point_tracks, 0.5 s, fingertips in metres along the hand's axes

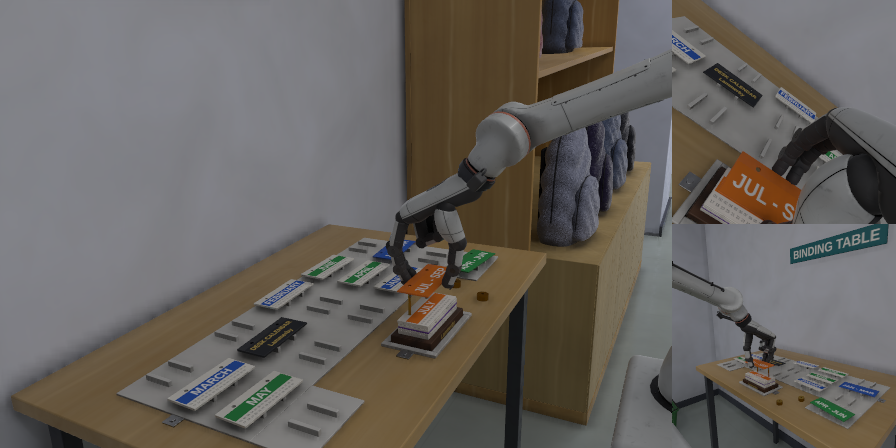R 165 92 1141, 5 95 29, -86 -11 50, 54, tips 21 28 177, 34 103 178, 9 103 178, -14 60 79, -31 59 72. Base. Camera 542, -5 -95 -30
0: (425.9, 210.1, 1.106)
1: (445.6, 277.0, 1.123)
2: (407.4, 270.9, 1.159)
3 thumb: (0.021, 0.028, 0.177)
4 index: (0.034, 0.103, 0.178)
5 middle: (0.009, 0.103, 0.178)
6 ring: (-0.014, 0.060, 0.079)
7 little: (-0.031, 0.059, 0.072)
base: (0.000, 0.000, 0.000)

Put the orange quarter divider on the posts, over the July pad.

0: (425.0, 215.7, 1.110)
1: (441.1, 281.8, 1.130)
2: (410.5, 276.9, 1.159)
3 thumb: (0.022, 0.036, 0.176)
4 index: (0.033, 0.099, 0.177)
5 middle: (0.009, 0.100, 0.177)
6 ring: (-0.014, 0.061, 0.079)
7 little: (-0.030, 0.059, 0.072)
